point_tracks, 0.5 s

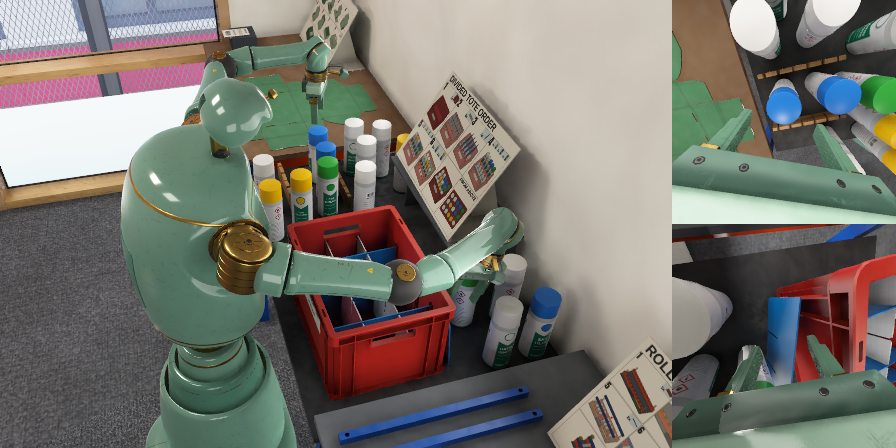R 301 174 1483, -33 79 52, -90 -9 -43, 63. L -59 -357 1988, 1 77 64, -16 63 -76, 86. Base. Camera 1264, 1 -77 -64
0: (483.6, 257.5, 1.420)
1: (474.8, 296.4, 1.500)
2: (446.7, 295.0, 1.465)
10: (315.6, 77.5, 1.911)
11: (313.6, 120.2, 1.948)
12: (319.7, 103.8, 2.028)
base: (0.000, 0.000, 0.000)

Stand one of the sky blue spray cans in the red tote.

0: (483.3, 258.6, 1.424)
1: (474.8, 297.4, 1.503)
2: (446.7, 296.1, 1.468)
10: (315.6, 77.5, 1.911)
11: (313.5, 120.2, 1.948)
12: (319.6, 103.8, 2.028)
